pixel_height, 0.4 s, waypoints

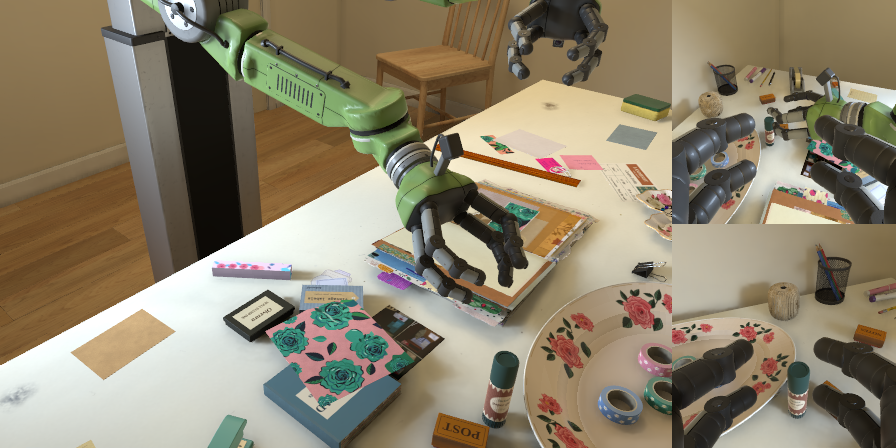R 167 378 497, 44 37 -82, -88 0 -48, 40, tips 18 -28 147, 18 28 146, -18 28 146, -18 -28 146. L 269 214 723, -39 34 -86, -91 0 41, 39, tips 18 28 147, 18 -28 147, -18 -28 147, -18 28 147. Camera 541, 0 53 85, 100 0 0

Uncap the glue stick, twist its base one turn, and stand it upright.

R477331083495500497501t500500500i500500500m500500500r500500500 L537113257t500500500i500500500m500500500r500500500
